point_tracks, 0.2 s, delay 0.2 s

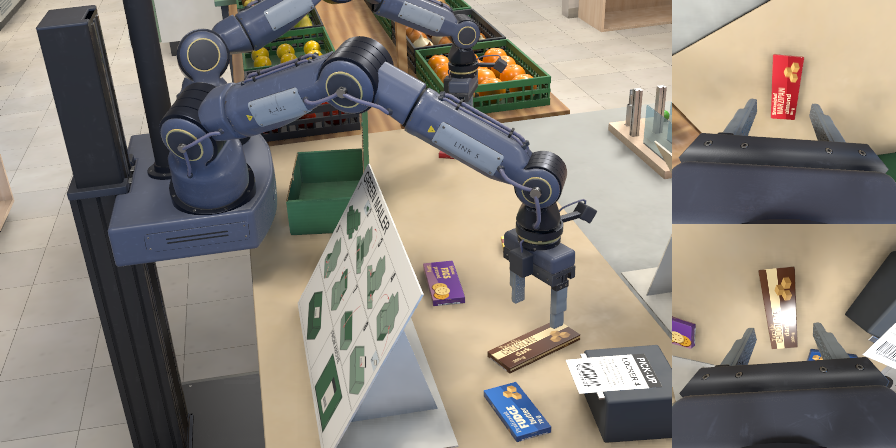R 318 131 1345, 9 88 47, 50 37 -78, 78. L 309 -244 2048, 9 88 47, -34 47 -82, 72. Base. Camera 859, -9 -88 -47
0: (537.9, 239.9, 1.288)
1: (515.3, 292.4, 1.383)
2: (557.9, 320.0, 1.306)
10: (462.4, 73.9, 1.992)
11: (459.1, 129.0, 2.010)
12: (467.5, 114.9, 2.085)
base: (0.000, 0.000, 0.000)

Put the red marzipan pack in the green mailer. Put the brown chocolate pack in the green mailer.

0: (536.3, 271.9, 1.322)
1: (514.3, 321.0, 1.417)
2: (555.8, 349.5, 1.340)
10: (463.7, 98.8, 2.018)
11: (460.4, 153.0, 2.036)
12: (468.7, 138.1, 2.111)
